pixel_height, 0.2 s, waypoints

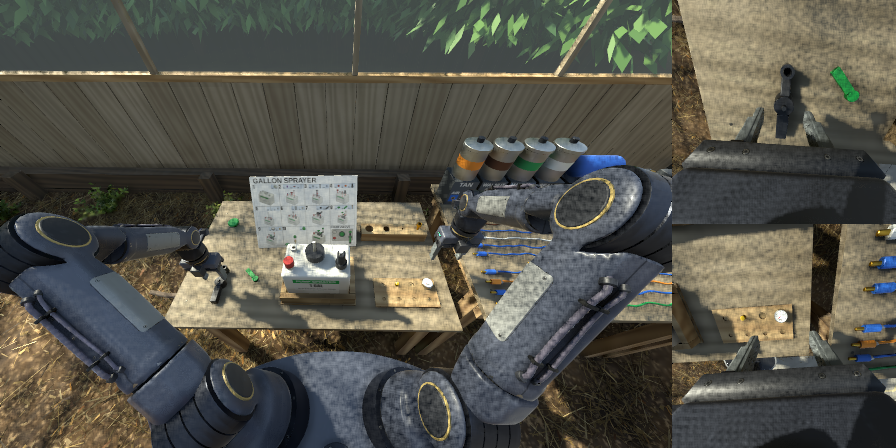R 349 602 393, 0 100 0, 100 0 0, 72. L -434 727 387, 0 100 1, 100 0 -1, 57. Base. Head 0 49. Camera 798, 0 75 66, 100 0 0

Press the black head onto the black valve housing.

R445254197500501500500 L217278047501499500500 B500500500
